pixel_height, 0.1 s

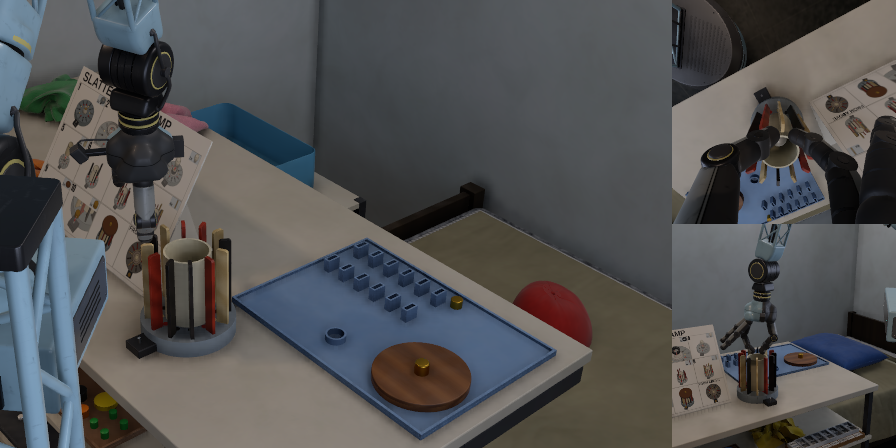R -261 839 1412, -2 100 8, -23 -9 97, 11, tips 0 -18 176, 30 118 163, 0 16 178, -30 124 157. Base. Camera 1053, 3 51 86, 100 -5 0

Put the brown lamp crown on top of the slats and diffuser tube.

R143222213500500500499t500501500i500505495m500500500r500500500 B500500500
